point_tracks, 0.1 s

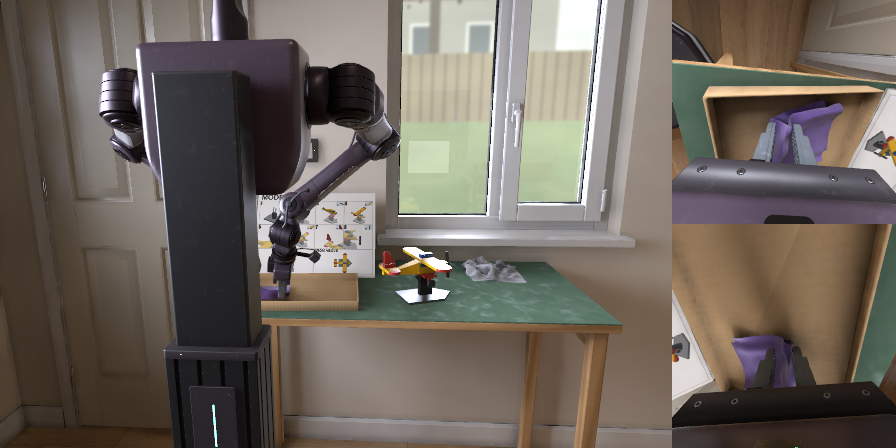R -157 195 1368, -11 82 56, -2 56 -83, 22. L -247 196 1370, 14 82 55, 1 -56 83, 22. Base. Camera 514, -1 -98 -21
0: (283.2, 257.7, 1.300)
1: (282.3, 284.7, 1.385)
2: (280.7, 294.4, 1.351)
10: (240.9, 257.8, 1.304)
11: (252.4, 284.8, 1.387)
12: (250.1, 294.4, 1.353)
base: (0.000, 0.000, 0.000)

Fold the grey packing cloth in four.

0: (282.3, 254.2, 1.296)
1: (281.7, 282.4, 1.379)
2: (280.1, 291.8, 1.344)
10: (240.6, 254.5, 1.299)
11: (251.8, 282.5, 1.381)
12: (249.5, 291.9, 1.346)
